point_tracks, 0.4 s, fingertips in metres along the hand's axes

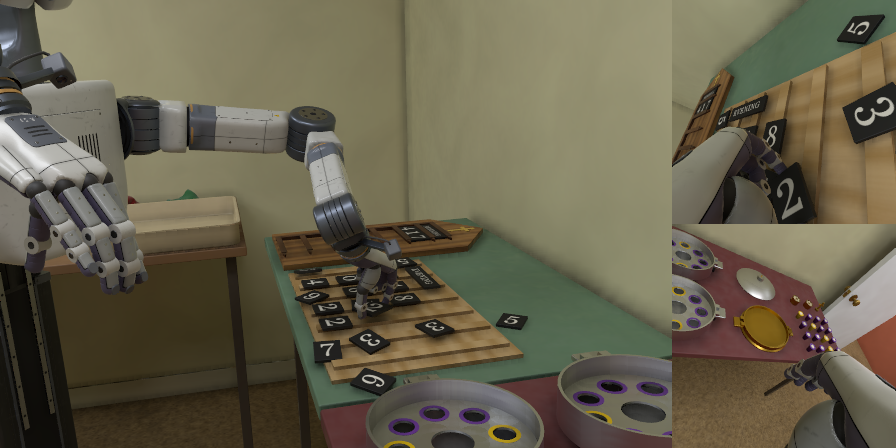R -225 37 569, 5 97 25, 90 6 -43, 96, tips 15 -12 123, 21 106 124, 4 106 125, -13 107 122, -28 104 102. L 72 152 1201, -7 93 37, -67 23 -71, 34, tips 15 -12 124, 15 -79 125, 6 -44 71, -10 -40 63, -21 -39 57. Base. Camera 488, -5 -97 -25
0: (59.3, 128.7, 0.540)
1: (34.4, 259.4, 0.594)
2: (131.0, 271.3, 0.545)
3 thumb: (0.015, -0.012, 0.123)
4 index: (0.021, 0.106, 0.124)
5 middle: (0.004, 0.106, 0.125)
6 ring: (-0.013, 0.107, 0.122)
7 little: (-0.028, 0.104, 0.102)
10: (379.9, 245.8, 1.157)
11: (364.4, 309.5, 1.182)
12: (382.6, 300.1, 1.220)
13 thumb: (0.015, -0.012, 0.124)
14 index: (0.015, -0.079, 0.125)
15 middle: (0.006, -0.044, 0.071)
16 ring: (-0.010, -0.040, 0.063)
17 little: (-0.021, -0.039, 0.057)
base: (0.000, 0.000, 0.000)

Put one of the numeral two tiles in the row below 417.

0: (59.3, 128.2, 0.540)
1: (34.3, 258.9, 0.594)
2: (130.7, 270.7, 0.545)
10: (386.3, 220.3, 1.248)
11: (373.8, 278.2, 1.281)
12: (387.8, 273.1, 1.306)
13 thumb: (0.015, -0.019, 0.124)
14 index: (0.016, -0.072, 0.124)
15 middle: (0.006, -0.044, 0.067)
16 ring: (-0.010, -0.040, 0.059)
17 little: (-0.021, -0.039, 0.055)
